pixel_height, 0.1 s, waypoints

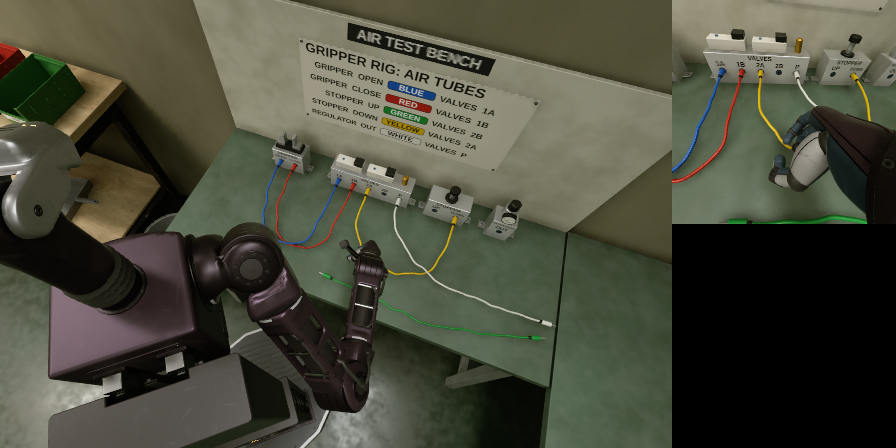R 60 963 414, -47 85 24, 71 21 67, 9, tips 14 24 91, 15 54 91, 6 36 62, -9 34 55, -18 33 50. Base. Camera 1046, 1 89 46, 100 -1 0

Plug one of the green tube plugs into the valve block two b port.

R347258083503483491501t501500500i500501500m500500499r500500499l501500499 B500500500
